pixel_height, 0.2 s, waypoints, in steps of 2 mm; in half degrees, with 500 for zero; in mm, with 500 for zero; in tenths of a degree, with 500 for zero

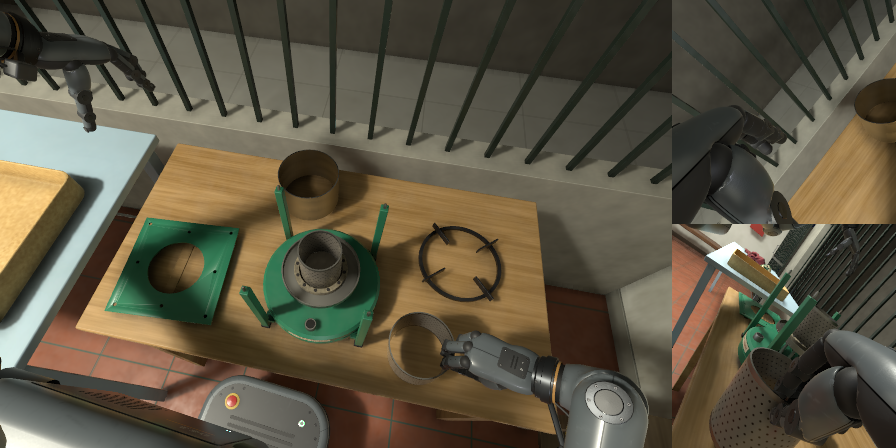R 213 654 85, -32 94 14, -81 -35 47, 0, tips 16 41 123, 24 56 125, 6 55 125, -13 40 61. L -364 415 467, 0 100 0, -51 0 -86, 96, tips 17 13 122, 29 -106 123, 6 -107 125, -18 -107 121. Base. Camera 1520, 1 87 49, 100 -1 0

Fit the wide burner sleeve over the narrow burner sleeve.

R452362435501500500500t504527487i499485494m500487493r500500498 L117101553500499500500
